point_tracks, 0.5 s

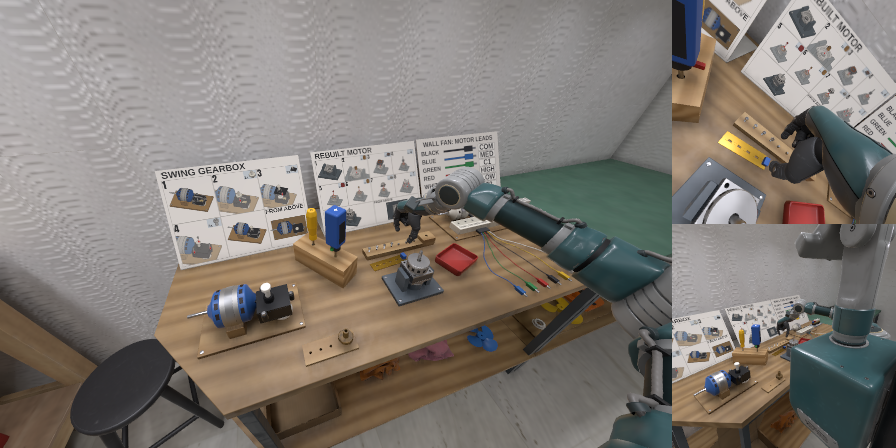R 197 26 653, -1 79 61, -41 -56 72, 25, tips 15 18 125, 16 73 126, 6 44 74, -10 41 67, -21 39 60. Base. Head -9 36. Camera 1363, 0 -81 -59
0: (411.5, 196.1, 0.579)
1: (407.5, 236.4, 0.636)
2: (397.8, 227.3, 0.669)
3: (0.015, 0.018, 0.125)
4: (0.016, 0.073, 0.126)
5: (0.006, 0.044, 0.074)
6: (-0.010, 0.041, 0.067)
7: (-0.021, 0.039, 0.060)
base: (0.000, 0.000, 0.000)
head: (-0.157, 0.628)

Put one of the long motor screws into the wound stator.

0: (400.3, 204.8, 0.649)
1: (395.4, 238.8, 0.712)
2: (390.4, 232.4, 0.736)
3: (0.015, 0.027, 0.125)
4: (0.015, 0.065, 0.126)
5: (0.007, 0.044, 0.074)
6: (-0.010, 0.041, 0.066)
